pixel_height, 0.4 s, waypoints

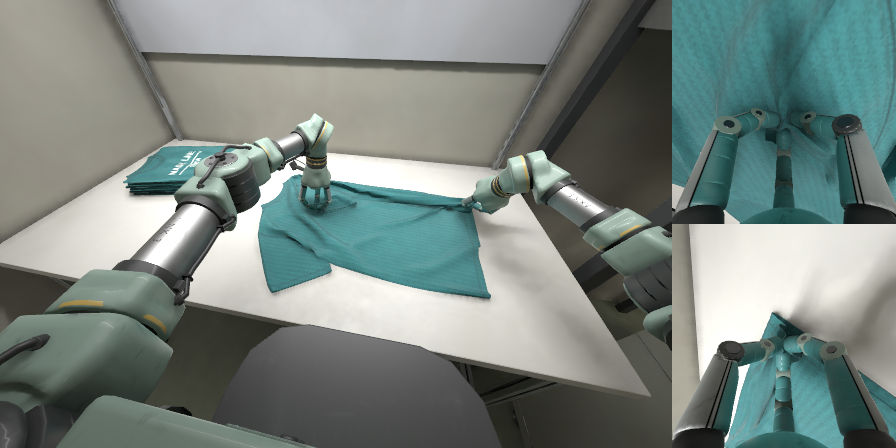R 435 451 553, 11 82 57, -35 56 -75, 2, tips 0 -10 143, 8 3 143, -8 4 143. L -67 476 576, -7 100 -3, 6 3 100, 14, tips 0 17 143, 12 -7 142, -12 -7 142. Base. Camera 492, 0 70 72, 100 0 0

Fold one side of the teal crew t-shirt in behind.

R473203042500500500522t500523485i471485475m529484475 L315205012500500500495t500497501i499501501m502501501 B500500500
